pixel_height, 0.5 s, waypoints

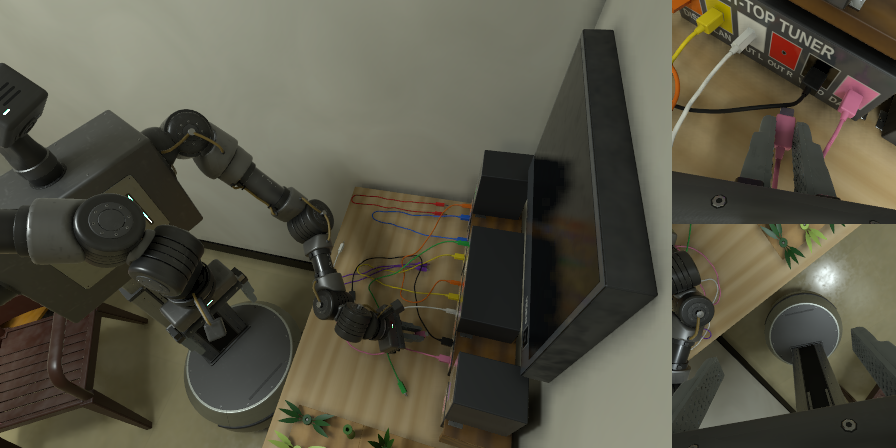R -279 617 260, 0 100 0, -66 0 -75, 110. L 82 1019 364, 76 65 6, 8 -1 -100, 16. Base. Camera 1084, -11 80 59, 99 13 0

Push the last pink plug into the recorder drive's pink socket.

R224320468 L415371107500532500484 B500500500
